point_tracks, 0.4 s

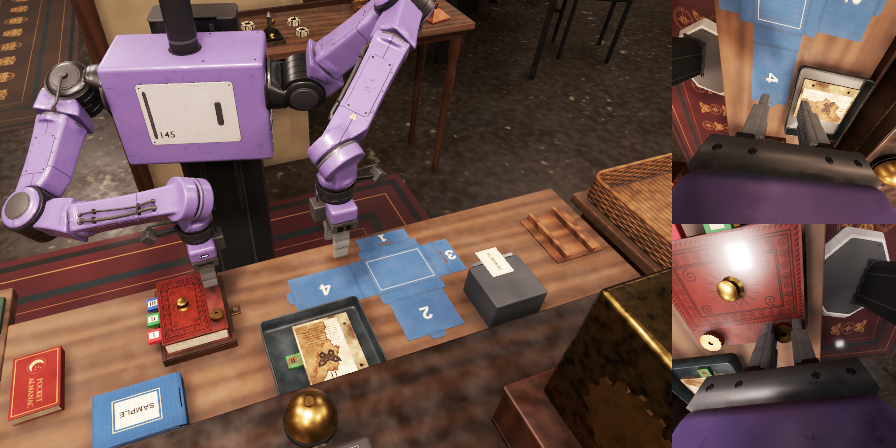R -265 107 1038, 0 72 69, -37 -64 67, 24. L 0 35 969, 0 72 69, 33 65 -68, 40. Base. Camera 869, 0 -72 -69
0: (196.6, 233.6, 0.955)
1: (209.6, 282.2, 1.023)
2: (205.4, 267.1, 1.052)
10: (335.0, 193.8, 0.885)
11: (340.5, 251.7, 0.948)
12: (330.1, 230.7, 0.989)
base: (0.000, 0.000, 0.000)

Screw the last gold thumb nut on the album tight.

0: (196.6, 233.7, 0.955)
1: (210.7, 285.1, 1.017)
2: (205.2, 264.5, 1.058)
10: (335.2, 193.7, 0.886)
11: (340.6, 251.7, 0.948)
12: (330.3, 230.6, 0.989)
